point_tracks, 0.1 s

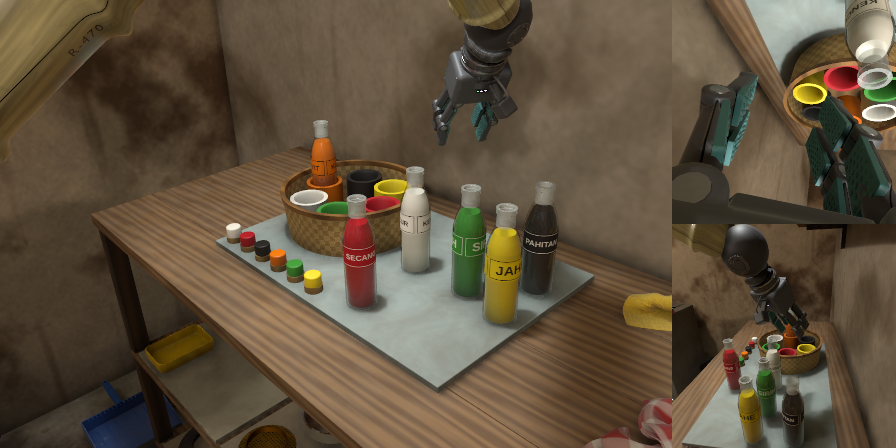R 203 -161 984, -3 47 88, -99 12 -9, 54. Camera 581, -6 -89 -45
0: (476.6, 73.7, 0.878)
1: (481.3, 121.9, 0.988)
2: (437.2, 126.6, 0.981)

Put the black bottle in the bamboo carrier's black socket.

0: (508.7, 80.2, 0.844)
1: (512.0, 130.1, 0.952)
2: (466.0, 134.6, 0.948)
